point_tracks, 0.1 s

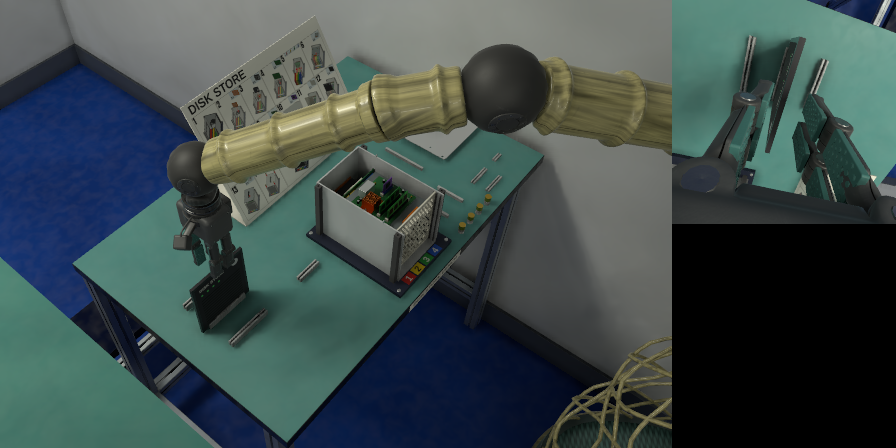R -224 61 1257, -1 64 77, -77 -50 40, 31. Base. Camera 1187, 0 -64 -77
0: (203.7, 213.5, 1.165)
1: (222.3, 263.5, 1.247)
2: (202.7, 248.9, 1.267)
base: (0.000, 0.000, 0.000)

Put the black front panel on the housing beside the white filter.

0: (205.6, 220.1, 1.177)
1: (223.3, 268.8, 1.259)
2: (204.9, 254.9, 1.279)
